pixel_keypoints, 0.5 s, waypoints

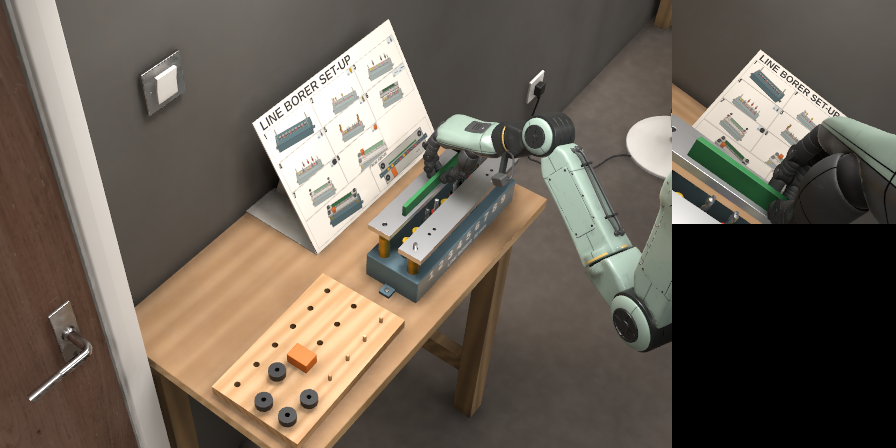R 199 -98 1807, -24 52 82, -75 -63 18, 3, tips 20 45 148, 31 67 150, 9 67 150, -13 52 68. Base. Camera 1426, 0 -68 -73

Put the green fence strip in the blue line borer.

R625368501607428502599420501t503520493i497489496m499489494r500500500 B500500500
